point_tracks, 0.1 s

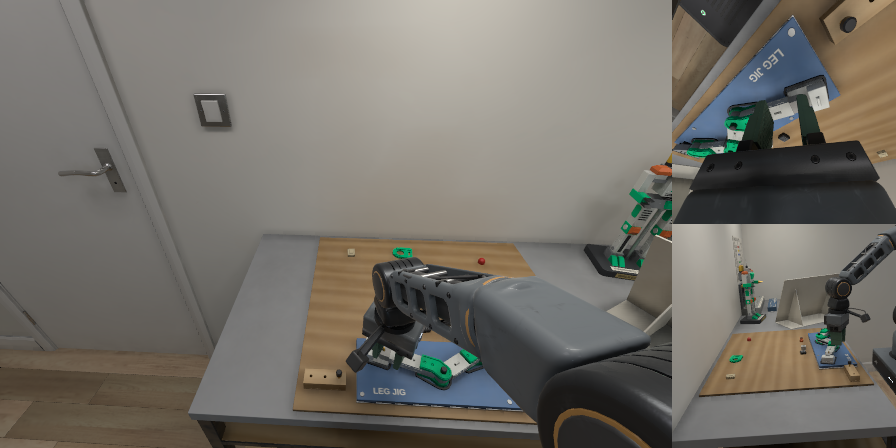R 102 245 576, 1 82 57, -84 -30 45, 32. Base. Camera 622, 0 -82 -57
0: (394.6, 309.9, 0.507)
1: (401.1, 358.0, 0.564)
2: (376.0, 344.7, 0.587)
base: (0.000, 0.000, 0.000)

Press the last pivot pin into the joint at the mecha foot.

0: (364.6, 313.6, 0.503)
1: (373.6, 362.3, 0.559)
2: (349.6, 348.5, 0.582)
